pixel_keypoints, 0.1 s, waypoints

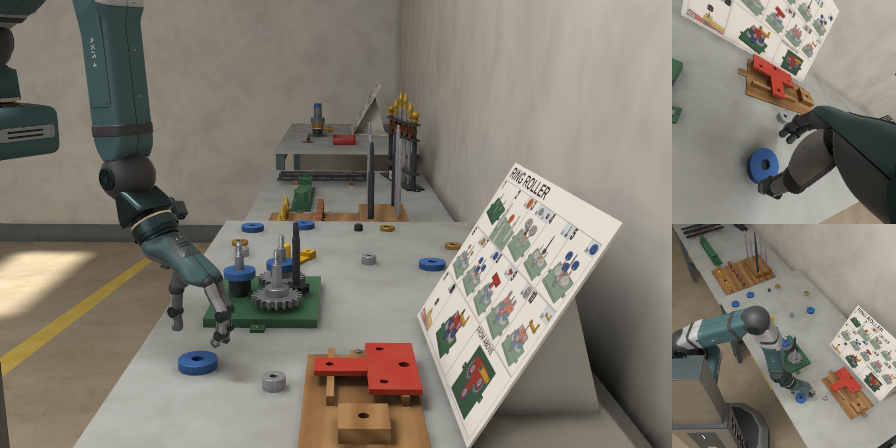R -193 147 1012, -1 97 23, 81 14 -57, 68, tips 15 5 125, 24 89 126, 6 88 125. Base. Camera 437, 1 -97 -23

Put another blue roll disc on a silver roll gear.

R360552505340663505387686504t500500500i500500500 B500500500
